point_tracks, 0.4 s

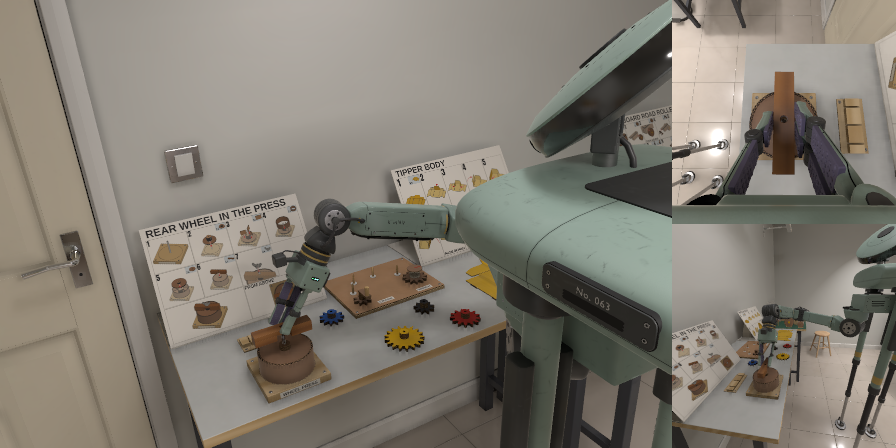R -110 207 1135, -41 90 12, -44 -31 84, 26. Base. Camera 743, -8 -92 -38
0: (306.1, 270.3, 1.121)
1: (286.9, 326.1, 1.116)
2: (279.3, 316.1, 1.155)
base: (0.000, 0.000, 0.000)

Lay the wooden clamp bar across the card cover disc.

0: (306.4, 271.0, 1.123)
1: (286.9, 326.1, 1.120)
2: (280.2, 317.4, 1.154)
